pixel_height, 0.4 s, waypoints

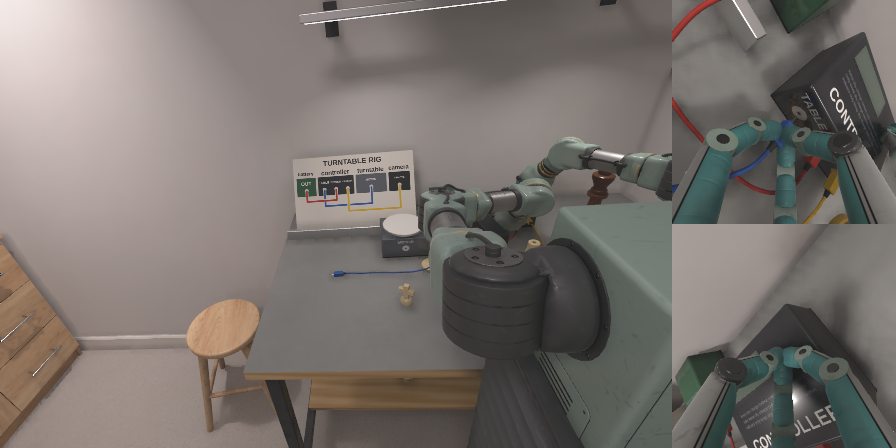R 562 544 997, -12 79 60, 15 61 -78, 0, tips 0 -6 147, 5 2 146, -5 2 146. L 448 581 883, 1 73 68, 7 -68 73, 4, tips 0 6 143, 11 -4 145, -11 -4 145. Base. Camera 629, -5 51 86, 99 10 0

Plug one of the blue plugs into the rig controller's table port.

R517195075499500500533t500525483i471484475m528485476 L495221045506501500513t500500501i468506476m533506476
